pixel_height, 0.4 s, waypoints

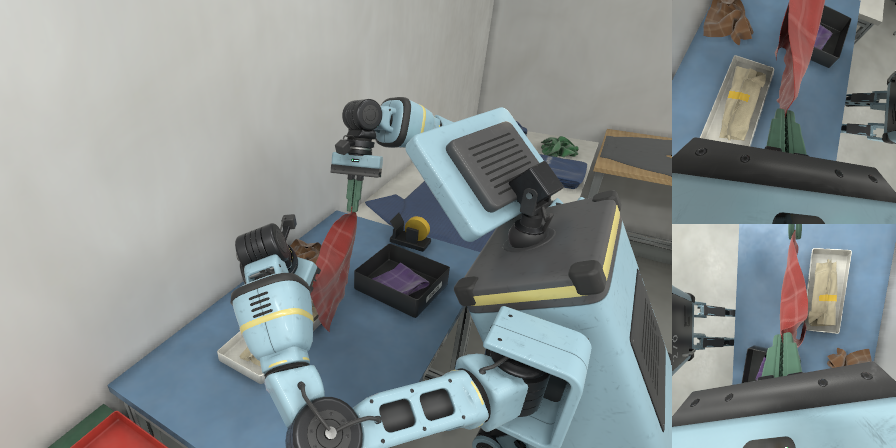R 36 488 921, -10 93 -36, -97 -1 26, 2. L -69 579 747, 28 79 54, 88 0 -47, 2. Base. Camera 821, 0 50 86, 100 1 0

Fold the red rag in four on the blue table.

R351215308478523508498 L297274273473506515498
